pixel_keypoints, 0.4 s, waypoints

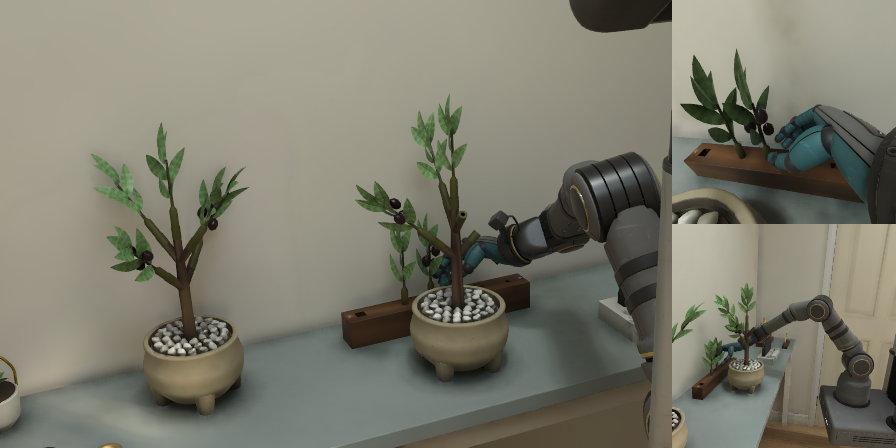R 169 86 1548, -73 68 11, -18 -35 92, 16, tips 13 26 104, 18 54 105, 3 55 105. Base. Camera 728, -7 -93 -36

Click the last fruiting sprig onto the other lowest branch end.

R651517501599603500592587503t500498500i500501500m500500500 B500500500
